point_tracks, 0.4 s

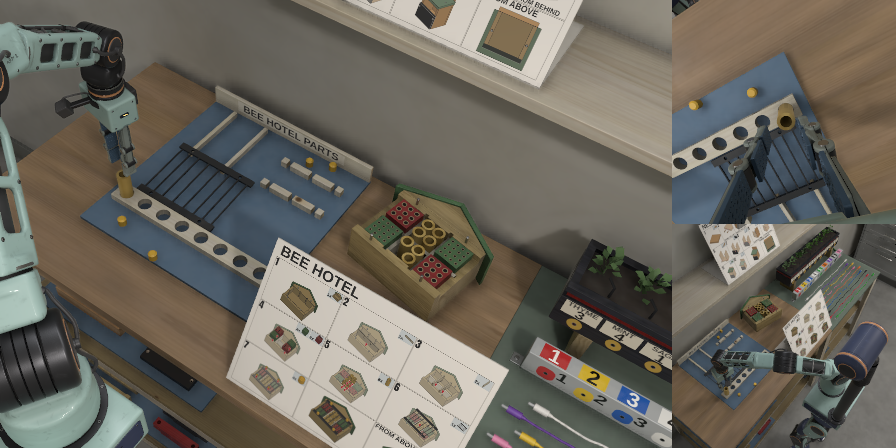R -432 -130 1430, -9 63 77, -71 -59 40, 38. Base. Camera 1201, 9 -62 -78
0: (110.8, 113.6, 1.337)
1: (128.8, 166.2, 1.419)
2: (111.8, 150.2, 1.442)
base: (0.000, 0.000, 0.000)

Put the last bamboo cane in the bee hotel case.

0: (110.4, 116.9, 1.344)
1: (127.8, 168.9, 1.426)
2: (110.8, 152.8, 1.448)
